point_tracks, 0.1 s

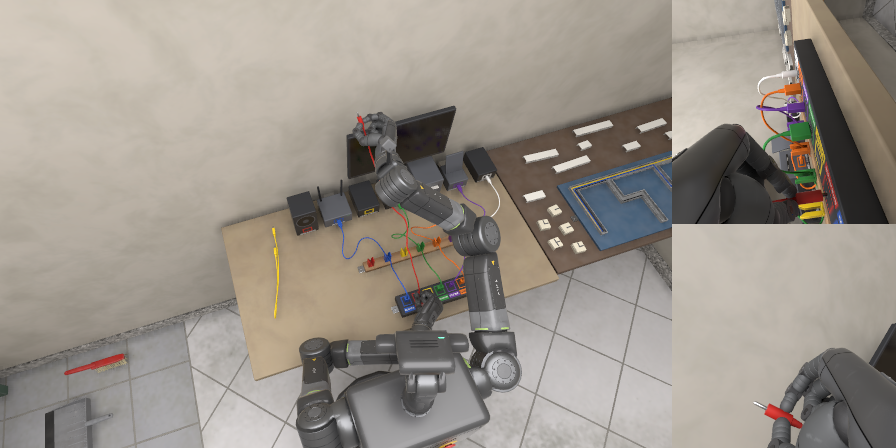R 58 -253 1099, -72 -47 50, 67 -67 33, 0, tips 18 35 106, 19 55 108, 7 45 64, -10 42 57, -22 41 52. L 277 230 1448, -27 -49 83, -87 49 0, 0, tips 11 -36 125, 17 -50 125, 7 -45 63, -10 -43 56, -22 -42 51. Base. Camera 1461, -4 -48 -88
0: (397.0, 139.2, 1.039)
1: (355.9, 123.4, 1.096)
2: (361.2, 118.6, 1.103)
3: (0.018, 0.035, 0.106)
4: (0.019, 0.055, 0.108)
5: (0.007, 0.045, 0.064)
6: (-0.010, 0.042, 0.057)
7: (-0.022, 0.041, 0.052)
10: (436.9, 318.2, 1.349)
11: (417.3, 295.1, 1.448)
12: (422.6, 292.1, 1.448)
13: (0.011, -0.036, 0.125)
14: (0.017, -0.050, 0.125)
15: (0.007, -0.045, 0.063)
16: (-0.010, -0.043, 0.056)
17: (-0.022, -0.042, 0.051)
base: (0.000, 0.000, 0.000)

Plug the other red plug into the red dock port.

0: (397.1, 139.2, 1.039)
1: (356.0, 123.3, 1.096)
2: (361.2, 118.6, 1.102)
3: (0.019, 0.038, 0.104)
4: (0.020, 0.051, 0.105)
7: (-0.021, 0.041, 0.052)
10: (436.5, 318.7, 1.353)
11: (416.8, 295.8, 1.452)
12: (422.2, 292.7, 1.452)
13: (0.017, -0.057, 0.118)
14: (0.020, -0.030, 0.116)
15: (0.006, -0.045, 0.063)
16: (-0.010, -0.043, 0.055)
17: (-0.022, -0.042, 0.050)
